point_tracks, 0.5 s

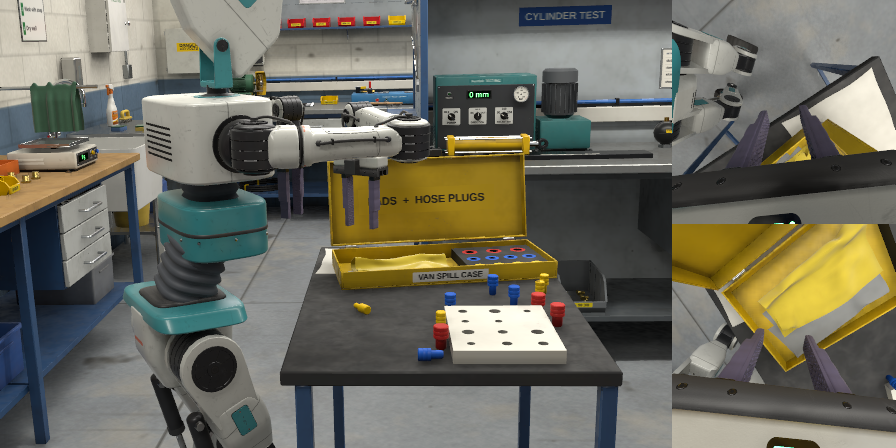R 62 -5 1975, 3 97 22, 80 11 -60, 60. L -112 -31 2069, 3 98 22, 51 -20 84, 47. Base. Camera 576, -3 -97 -22
0: (359.6, 172.2, 1.949)
1: (347.4, 219.3, 1.999)
2: (374.3, 222.9, 1.951)
10: (289.2, 163.7, 2.043)
11: (298.2, 208.2, 2.097)
12: (283.7, 213.1, 2.041)
base: (0.000, 0.000, 0.000)

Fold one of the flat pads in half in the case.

0: (331.7, 176.6, 1.959)
1: (317.2, 224.6, 1.997)
2: (348.8, 225.9, 1.974)
10: (277.5, 164.4, 2.107)
11: (289.5, 207.7, 2.156)
12: (269.4, 211.8, 2.113)
